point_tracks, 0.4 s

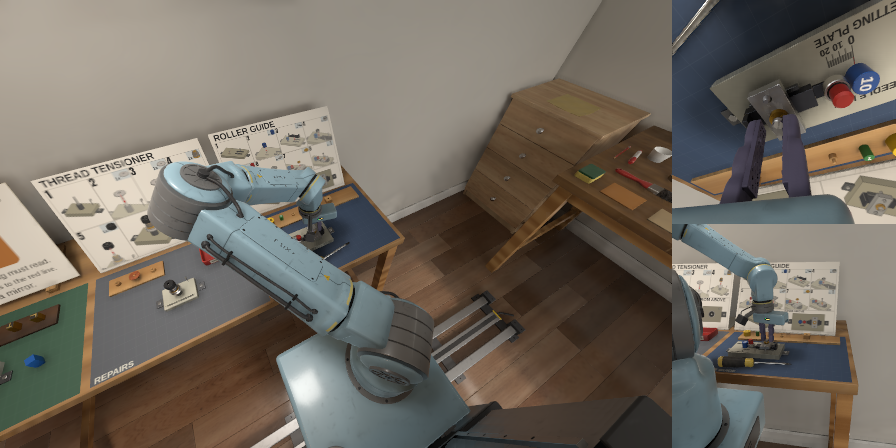R -78 15 828, -1 60 80, -96 21 -17, 17. Camera 712, 0 -62 -78
0: (308.6, 203.2, 0.732)
1: (316.9, 226.2, 0.831)
2: (305.8, 228.6, 0.825)

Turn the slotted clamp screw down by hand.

0: (309.5, 204.9, 0.729)
1: (315.2, 224.9, 0.835)
2: (309.1, 232.9, 0.816)
